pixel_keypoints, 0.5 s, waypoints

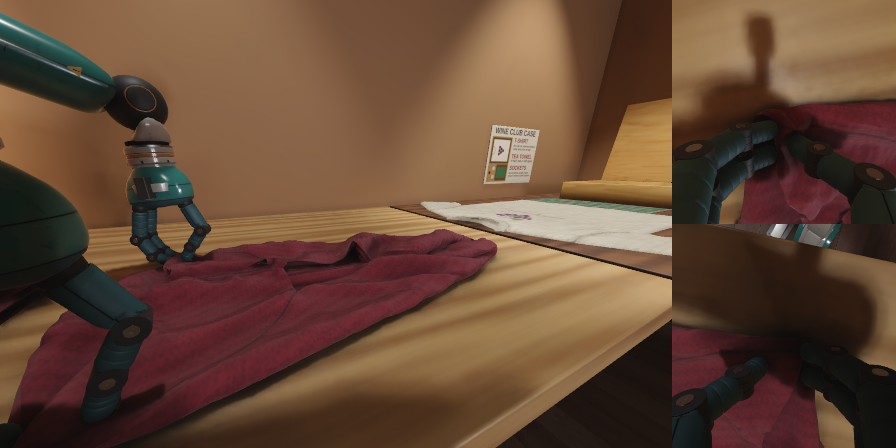R -169 115 130, 6 96 29, -79 22 -57, 27, tips 0 -22 145, 12 21 147, -12 22 146. L -266 54 382, 9 96 25, 99 -12 10, 7, tips 0 11 141, 12 -13 144, -12 -12 144. Base. Head 0 14. Camera 164, 0 -97 -24

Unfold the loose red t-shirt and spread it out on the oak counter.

R128498547264757501187813574t500509500i500491500m500493500 L328440503354544502342546504t500482493i500516495m500517495 B500500500 E500499
